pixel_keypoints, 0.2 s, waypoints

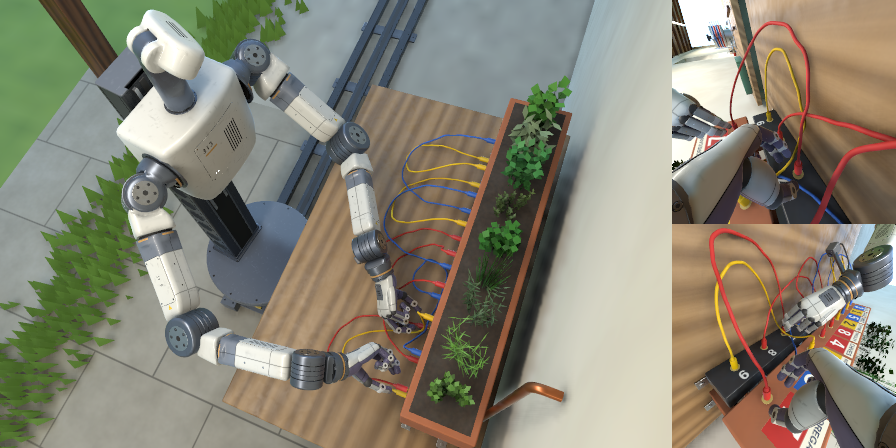R 123 355 1217, 78 60 17, 36 -66 66, 34, tips 15 23 125, 24 74 126, 6 71 126, -10 41 66, -21 39 60. L 199 241 1377, 84 47 26, 42 -88 24, 33, tips 15 -24 125, 24 -72 126, 6 -72 125, -10 -40 66, -21 -39 60. Base. Camera 1422, -10 -42 -90

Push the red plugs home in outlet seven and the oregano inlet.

R510687506549743500555717498t500503500i500493500m500496500r500500499l499501499 L536610504578625497571650501t500499500i500503500m500501500r500501500l500500499 B500500500
